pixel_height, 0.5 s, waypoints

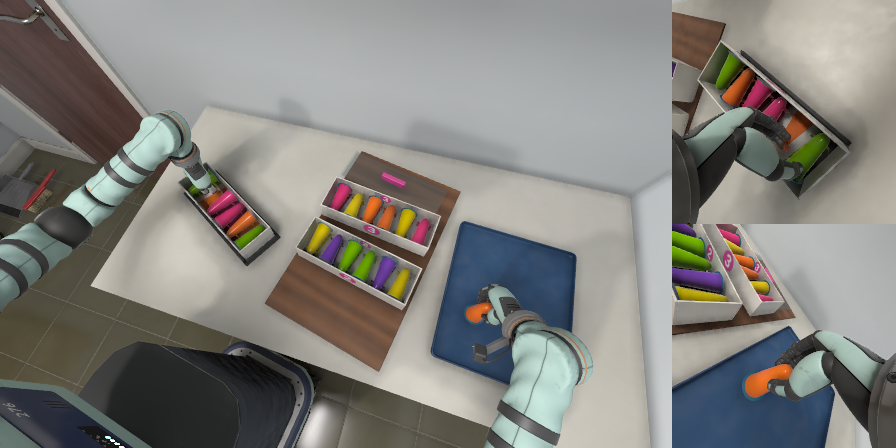R 270 654 109, 0 100 0, 10 0 99, 17, tips 12 25 104, 18 55 105, 3 55 106. L -395 677 453, -37 81 45, -54 -59 60, 34, tips 11 -16 105, 17 -62 106, 4 -62 105. Base. Camera 760, -4 91 42, 100 5 0

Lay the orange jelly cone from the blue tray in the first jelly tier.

R446278158494500531485t502511497i500493498m500497499 L220196118505525477501t500500500i500500500m500500500 B500500500
